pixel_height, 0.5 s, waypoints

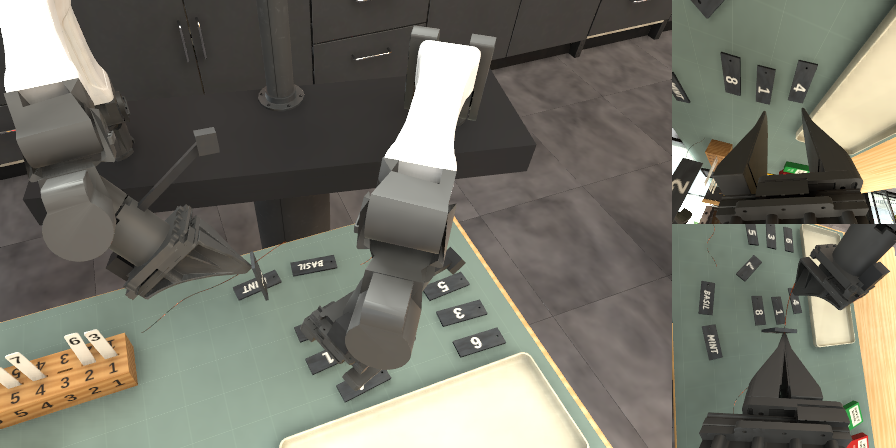R -112 492 362, 67 73 -14, 15 -31 -94, 0. L 31 593 312, -34 94 -9, 67 17 -73, 40. Camera 666, 0 76 65, 100 0 0

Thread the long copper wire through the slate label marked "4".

R241264173 L362368046487529487500
